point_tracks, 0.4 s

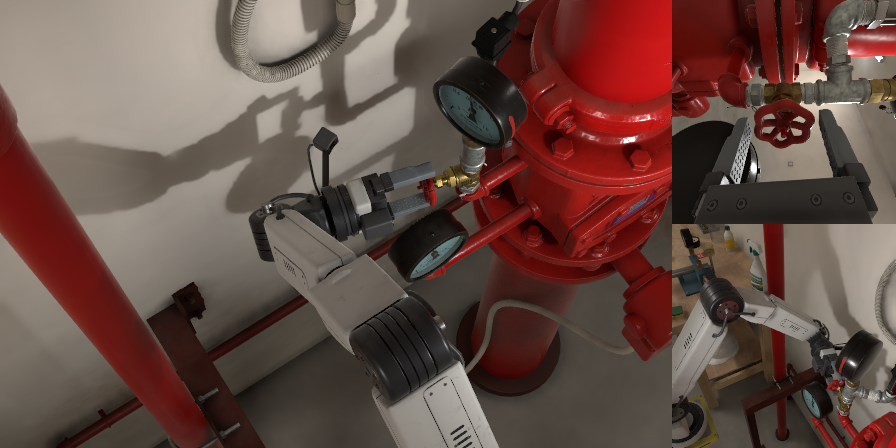R 107 -46 1365, 95 -30 9, -6 -45 -89, 61. Camera 2429, -3 -38 -92
0: (329.2, 214.3, 1.355)
1: (422.5, 200.6, 1.402)
2: (423.1, 168.5, 1.329)

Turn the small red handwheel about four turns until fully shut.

0: (329.2, 214.2, 1.355)
1: (420.3, 190.9, 1.395)
2: (425.4, 178.8, 1.335)
